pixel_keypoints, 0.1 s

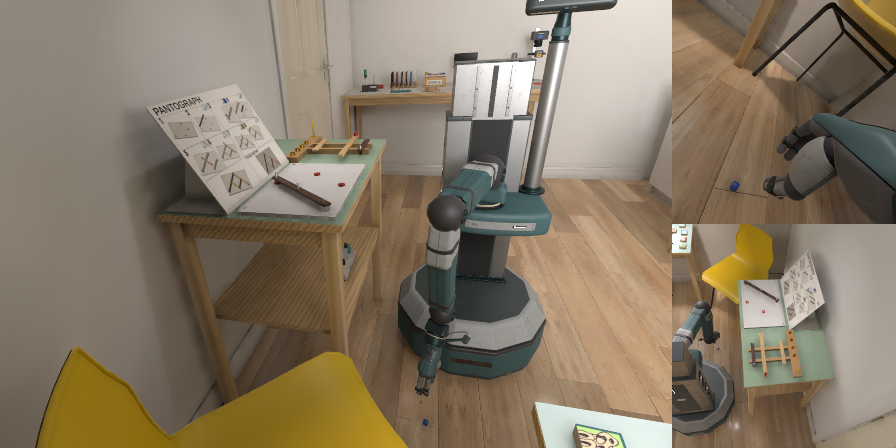R 290 508 1135, 7 89 45, -59 40 -70, 37, tips 15 20 125, 21 73 125, 4 73 125. Base. Camera 1174, -7 -89 -46

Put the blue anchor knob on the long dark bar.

R592699501593733498588748504t500500499m500500500 B500500500
